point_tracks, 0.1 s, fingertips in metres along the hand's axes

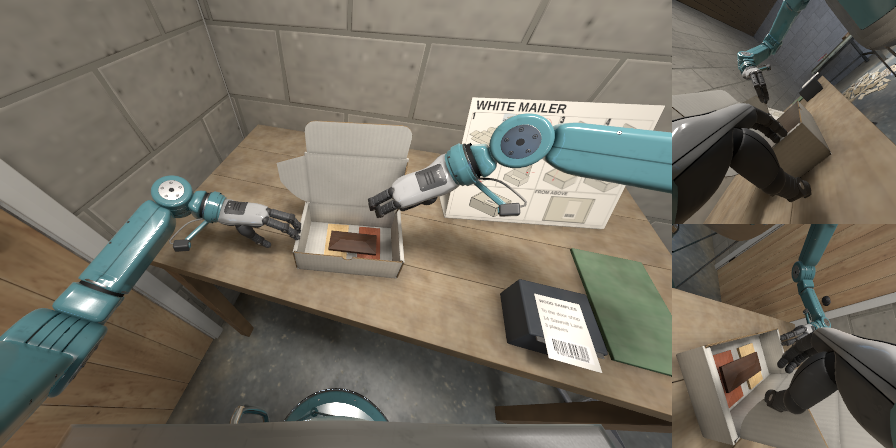R 115 -31 482, -19 25 95, -96 17 -23, 38, tips 15 23 124, 21 74 125, 5 77 125. L -129 34 551, 51 54 67, -86 29 42, 73, tips 15 -3 125, 21 -91 125, 4 -91 125. Base. Head 0 52. Camera 519, 0 -62 -78
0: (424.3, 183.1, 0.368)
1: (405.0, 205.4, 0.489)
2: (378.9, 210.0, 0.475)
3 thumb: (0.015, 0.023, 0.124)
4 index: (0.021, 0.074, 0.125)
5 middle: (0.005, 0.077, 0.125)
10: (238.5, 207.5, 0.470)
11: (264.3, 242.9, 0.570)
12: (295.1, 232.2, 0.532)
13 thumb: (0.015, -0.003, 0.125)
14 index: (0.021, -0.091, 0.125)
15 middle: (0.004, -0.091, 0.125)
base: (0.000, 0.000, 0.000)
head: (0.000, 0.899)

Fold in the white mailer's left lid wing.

0: (433.0, 191.5, 0.355)
1: (417.4, 211.7, 0.477)
2: (383.1, 215.4, 0.465)
3 thumb: (0.015, 0.013, 0.124)
4 index: (0.021, 0.081, 0.125)
5 middle: (0.005, 0.081, 0.125)
10: (242.1, 210.6, 0.480)
11: (266.7, 245.1, 0.577)
12: (293.2, 236.8, 0.547)
13 thumb: (0.015, -0.004, 0.125)
15 middle: (0.003, -0.073, 0.124)
head: (0.002, 0.898)
